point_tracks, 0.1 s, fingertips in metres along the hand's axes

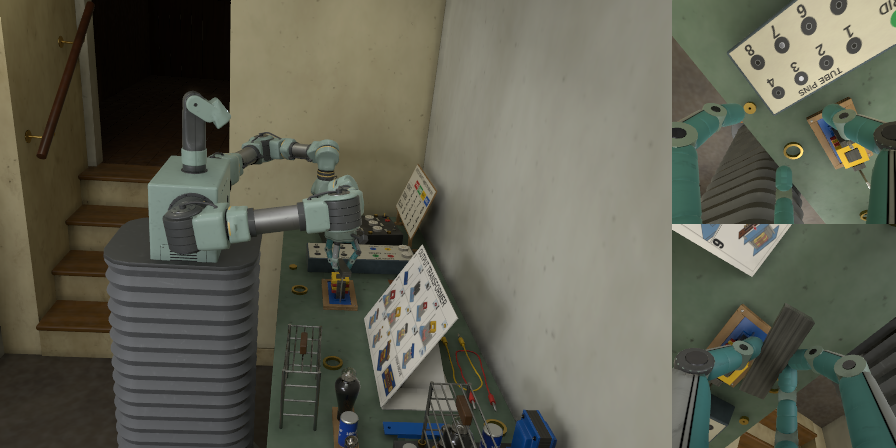R 8 126 1748, -6 93 36, -96 4 -27, 19, tips 0 -30 147, 8 8 142, -7 8 143. L -47 -18 2043, -8 93 36, 100 5 7, 81, tips 0 48 146, 42 -25 146, -42 -24 147. Base. Camera 1779, 8 -93 -36
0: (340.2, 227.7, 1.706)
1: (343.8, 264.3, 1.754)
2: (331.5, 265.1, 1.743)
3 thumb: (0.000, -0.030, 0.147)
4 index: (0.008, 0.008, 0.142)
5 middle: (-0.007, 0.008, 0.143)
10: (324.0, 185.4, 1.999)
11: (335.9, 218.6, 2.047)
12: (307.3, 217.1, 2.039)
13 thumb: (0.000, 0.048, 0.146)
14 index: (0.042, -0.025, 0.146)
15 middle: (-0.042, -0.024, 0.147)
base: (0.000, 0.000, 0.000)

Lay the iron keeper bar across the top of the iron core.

0: (337.1, 219.8, 1.770)
1: (338.9, 255.5, 1.816)
2: (331.3, 255.7, 1.812)
3 thumb: (0.000, -0.005, 0.135)
4 index: (0.011, -0.007, 0.139)
5 middle: (-0.007, -0.010, 0.137)
10: (324.0, 185.4, 1.999)
11: (335.8, 218.6, 2.047)
12: (307.3, 217.1, 2.039)
14 index: (0.042, -0.024, 0.146)
